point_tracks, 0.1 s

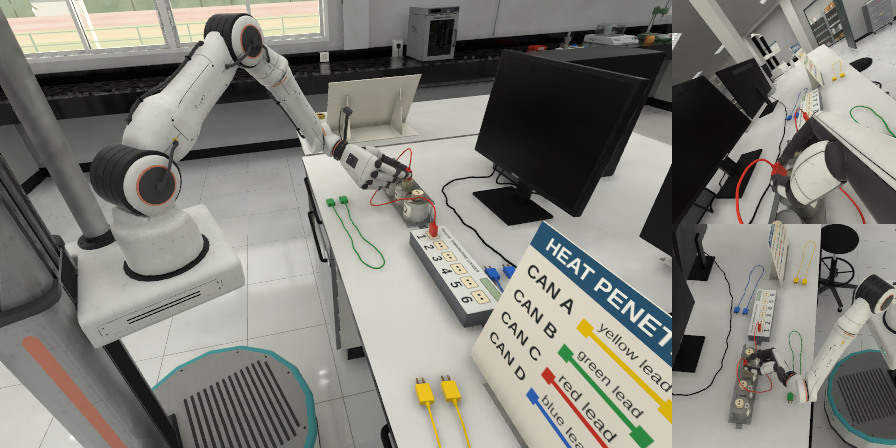R 210 -161 1062, 93 20 31, 15 58 -80, 8, tips 23 46 176, 22 86 178, 9 63 89, -14 61 80, -31 60 72. Camera 590, -4 -83 -56
0: (368.1, 160.6, 1.024)
1: (401.8, 168.4, 1.073)
2: (404.5, 172.6, 1.051)
3: (0.023, 0.046, 0.176)
4: (0.022, 0.086, 0.178)
5: (0.009, 0.063, 0.089)
6: (-0.014, 0.061, 0.080)
7: (-0.031, 0.060, 0.072)

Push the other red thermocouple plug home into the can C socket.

0: (368.4, 161.8, 1.026)
1: (402.3, 170.3, 1.072)
2: (404.3, 173.4, 1.056)
3: (0.023, 0.070, 0.168)
4: (0.026, 0.063, 0.169)
6: (-0.015, 0.061, 0.079)
